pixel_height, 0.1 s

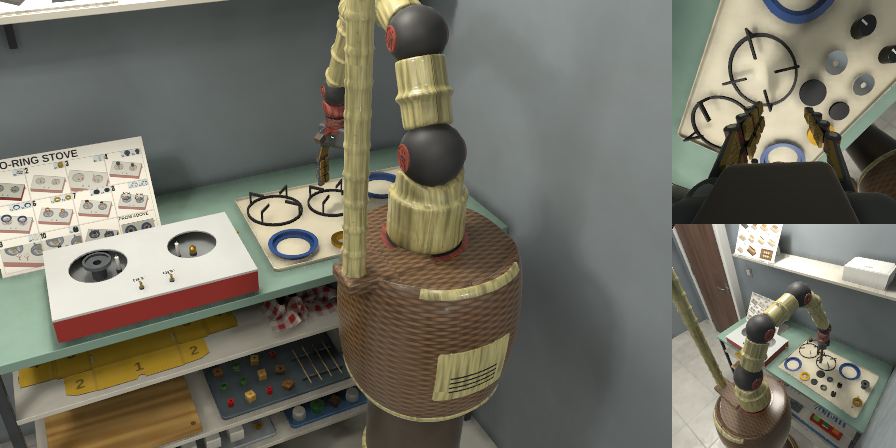R 6 954 1689, -1 100 -1, 85 0 -52, 66. Base. Camera 1079, 0 55 84, 100 -1 0

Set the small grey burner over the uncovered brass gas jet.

R352175124501500499500 B500500500
